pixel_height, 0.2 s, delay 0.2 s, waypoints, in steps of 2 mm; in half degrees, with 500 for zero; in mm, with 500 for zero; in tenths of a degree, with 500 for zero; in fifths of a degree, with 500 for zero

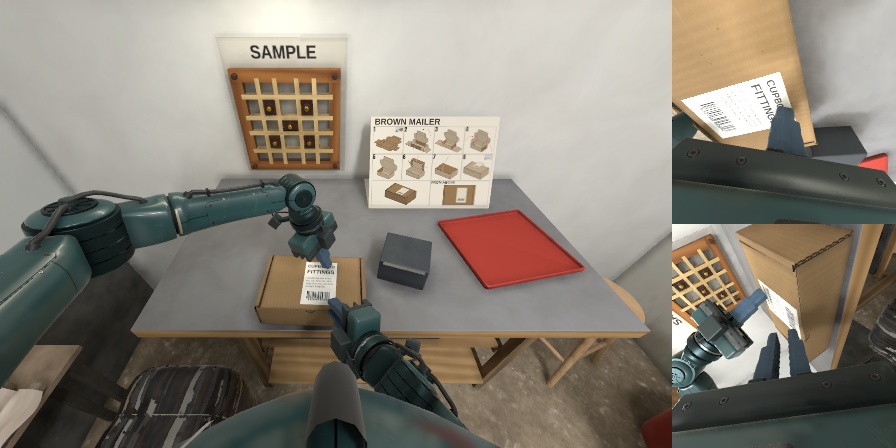R -2 466 269, -43 41 80, -2 89 -46, 12. L -24 490 405, 25 97 -2, 52 -12 85, 0. Base. Head 0 42. Camera 1425, 0 67 74, 100 0 0

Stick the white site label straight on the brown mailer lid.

R365318494500499500500 L325262468500498501500 B500500500 E503500
